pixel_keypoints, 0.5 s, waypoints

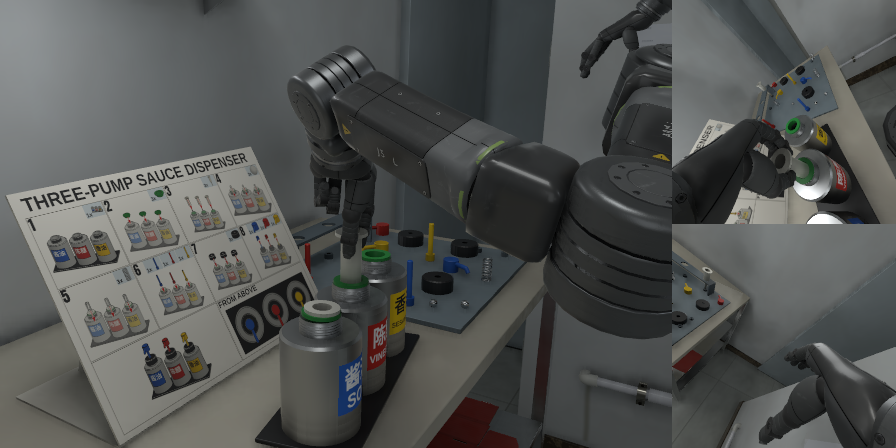R 623 -341 1404, 0 96 27, -83 -16 54, 96, tips 15 -12 123, 21 106 124, 4 106 125, -13 107 122, -28 104 102. L 20 21 760, -6 93 36, -17 35 -92, 18, tips 14 -29 124, 24 -62 125, 6 -63 124, -10 -43 56, -22 -42 51. Base. Camera 421, 0 -96 -27

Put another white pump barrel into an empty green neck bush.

R779191500800275499746273499t500500500 L523394505515540514517529496t501487497i498509498m501505498r500500500l501501501 B500500500
